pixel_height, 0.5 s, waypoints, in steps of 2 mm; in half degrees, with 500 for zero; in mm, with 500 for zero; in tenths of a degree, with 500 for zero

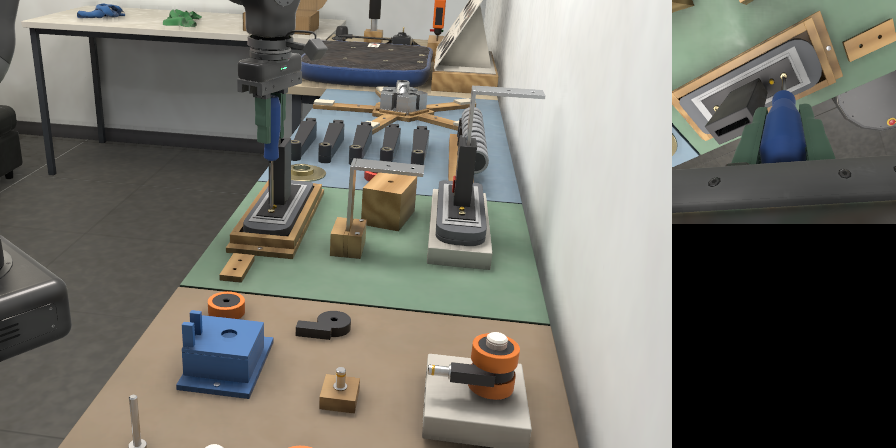R -94 328 1123, 0 100 0, -50 0 -87, 27. Base. Camera 1267, 1 40 92, 100 -3 0

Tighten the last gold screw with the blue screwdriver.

R270132470500370500473 B500500500
